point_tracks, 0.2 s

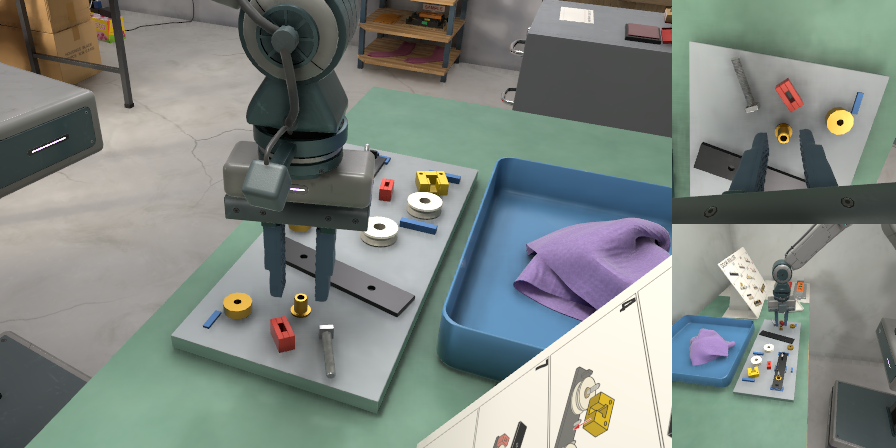R -30 50 552, -3 84 55, -99 -9 8, 28. Camera 394, 3 -84 -55
0: (300.5, 156.6, 0.486)
1: (327.3, 282.9, 0.550)
2: (272.8, 277.5, 0.554)

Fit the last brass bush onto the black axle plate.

0: (301.8, 162.5, 0.488)
1: (328.4, 287.6, 0.552)
2: (274.1, 282.2, 0.556)
